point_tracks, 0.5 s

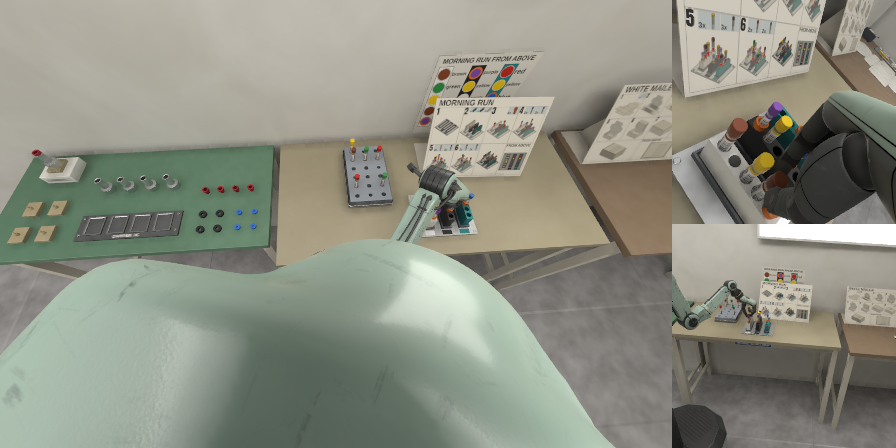R 350 -69 845, 0 44 90, 89 -41 20, 5, tips 20 38 149, 22 71 150, 8 52 83, -13 50 74. Base. Camera 853, 0 -43 -90
0: (451.7, 182.6, 0.737)
1: (433.8, 204.5, 0.843)
2: (439.7, 201.6, 0.848)
3: (0.020, 0.038, 0.149)
4: (0.022, 0.071, 0.150)
5: (0.008, 0.052, 0.083)
6: (-0.013, 0.050, 0.074)
base: (0.000, 0.000, 0.000)

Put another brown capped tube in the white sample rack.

0: (451.7, 182.6, 0.737)
1: (433.5, 204.6, 0.842)
2: (440.0, 201.5, 0.848)
3: (0.019, 0.036, 0.149)
4: (0.022, 0.073, 0.150)
5: (0.008, 0.052, 0.084)
